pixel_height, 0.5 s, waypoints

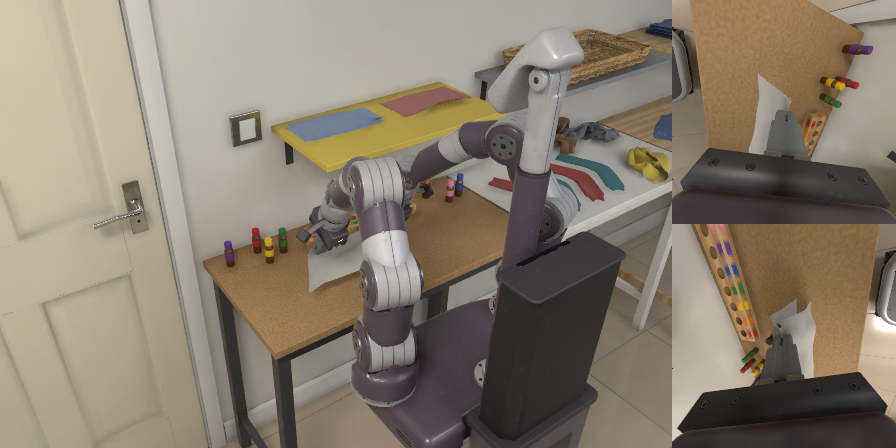R 98 859 1323, -26 88 39, 48 47 -74, 2. L -53 860 1226, -25 89 39, -49 -46 74, 2. Base. Camera 1027, -1 54 84, 100 2 0

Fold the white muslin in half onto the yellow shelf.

R380224168500500500498 L320246168499500500498 B503376501
